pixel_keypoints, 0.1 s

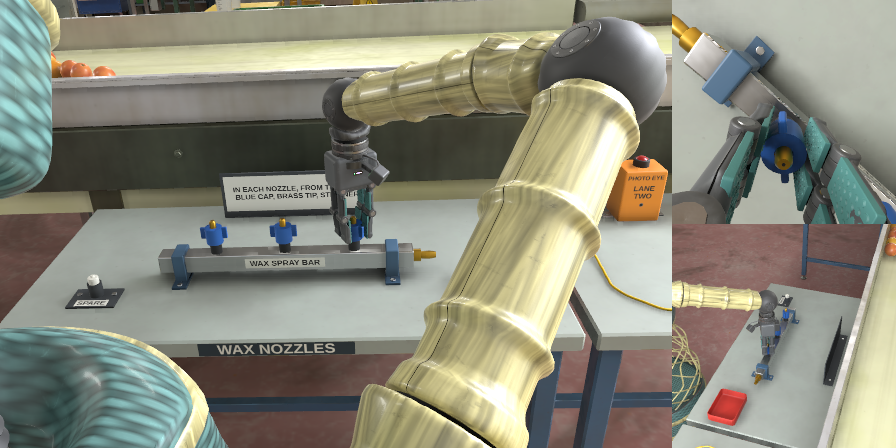R 32 5 1122, 5 88 47, -91 23 -34, 29. Camera 623, -5 -89 -46

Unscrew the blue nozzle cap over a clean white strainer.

R515413500520500498513506501
